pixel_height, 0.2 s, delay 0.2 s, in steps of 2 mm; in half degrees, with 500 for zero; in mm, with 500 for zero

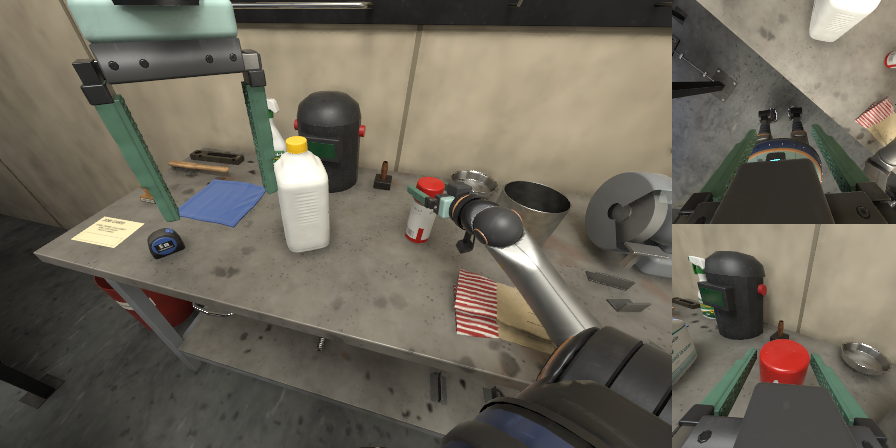R 227 333 531, -16 27 95, 99 -1 17, 78. L -108 132 203, 0 100 0, 87 0 50, 80. Camera 1390, 0 64 76, 100 0 0

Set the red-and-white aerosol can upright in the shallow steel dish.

R428187529500500500477 L221191629
